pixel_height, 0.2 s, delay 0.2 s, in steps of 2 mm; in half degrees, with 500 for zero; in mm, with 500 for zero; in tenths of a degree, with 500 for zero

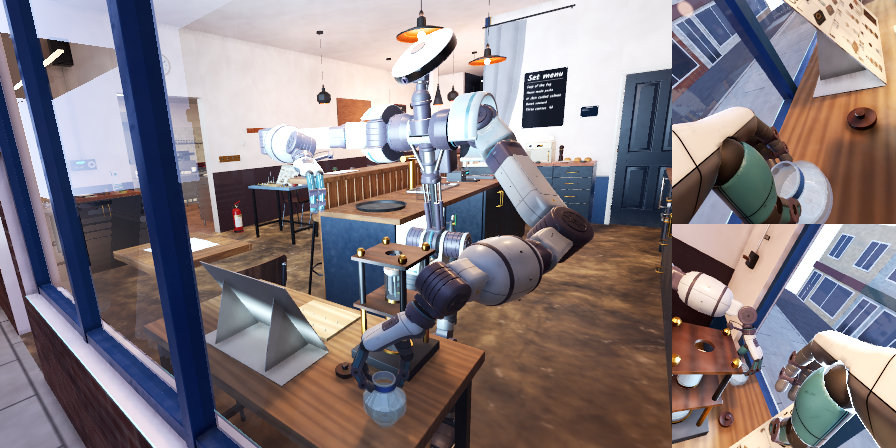R -71 184 1067, 4 97 -26, 16 -26 -95, 33, tips 21 31 153, 34 85 154, 9 85 154. L 76 511 683, -2 100 0, 100 2 -2, 43, tips 22 -25 153, 34 -89 155, 9 -89 154. Base. Camera 1338, -1 22 98, 100 6 0

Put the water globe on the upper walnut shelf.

R315206577500500500499t500500500i500500500m500501500 L382363433500500500485t503471493i498516497m500512496 B500500500
